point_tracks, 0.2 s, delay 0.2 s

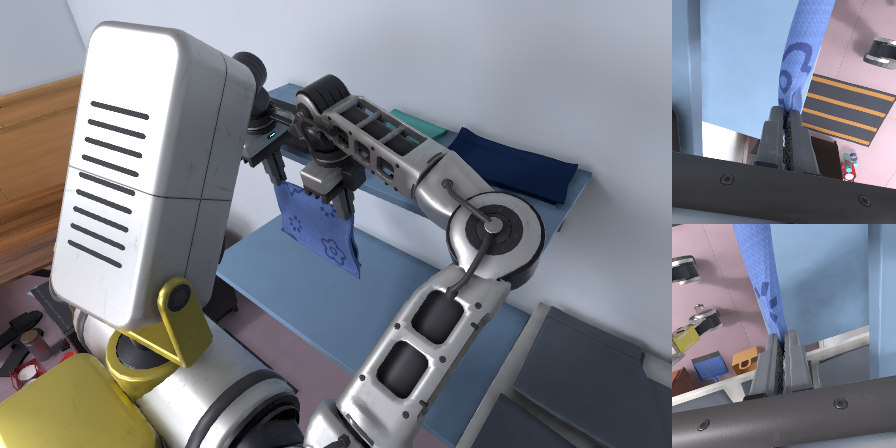R 17 -24 696, 16 66 73, 64 -63 44, 4. L -113 -92 786, 16 66 73, -64 63 -43, 4. Base. Camera 873, -3 -78 -63
0: (333.3, 154.5, 0.608)
1: (340.1, 213.6, 0.691)
2: (349.0, 204.8, 0.702)
10: (258.9, 124.0, 0.698)
11: (272.7, 179.4, 0.780)
12: (281.4, 172.2, 0.791)
base: (0.000, 0.000, 0.000)

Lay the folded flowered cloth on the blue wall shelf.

0: (332.8, 132.0, 0.585)
1: (340.5, 195.3, 0.669)
2: (348.5, 187.7, 0.678)
10: (255.7, 104.0, 0.675)
11: (270.9, 162.8, 0.758)
12: (278.8, 156.4, 0.768)
